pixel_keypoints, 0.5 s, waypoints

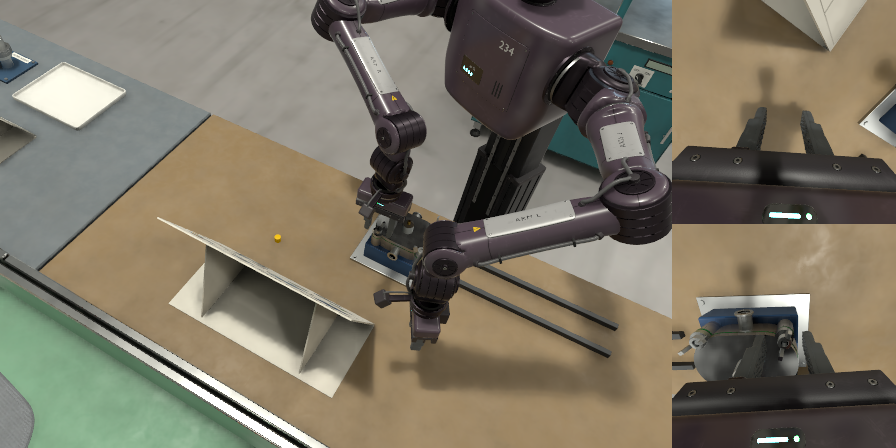R 97 8 1237, -5 62 79, -90 -38 23, 43. L 161 223 1106, -5 61 79, 4 -79 62, 40. Base. Camera 1088, 5 -62 -78

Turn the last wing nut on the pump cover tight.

R539452488546513489521498489 L589618500577642500579683500 B500500500
